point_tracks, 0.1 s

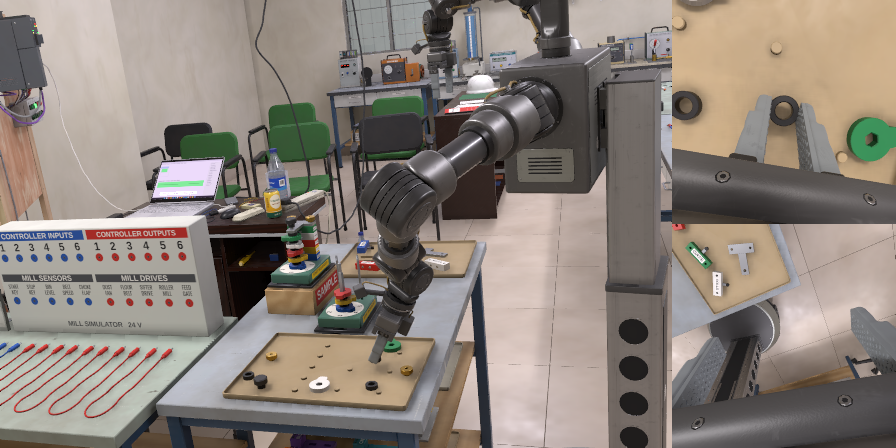R 325 -401 2200, 12 95 27, 45 -30 84, 110. L 87 281 1569, -31 86 40, 31 -30 90, 23. Base. Camera 746, -12 -95 -27
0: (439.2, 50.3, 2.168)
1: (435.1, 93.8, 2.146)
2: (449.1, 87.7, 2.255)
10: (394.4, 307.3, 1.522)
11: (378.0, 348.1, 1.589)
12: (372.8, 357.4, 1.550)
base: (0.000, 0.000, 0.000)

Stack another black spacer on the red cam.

0: (439.3, 50.4, 2.168)
1: (435.2, 93.9, 2.147)
2: (449.3, 87.7, 2.256)
10: (388.0, 287.7, 1.545)
11: (371.3, 330.2, 1.606)
12: (367.7, 336.0, 1.579)
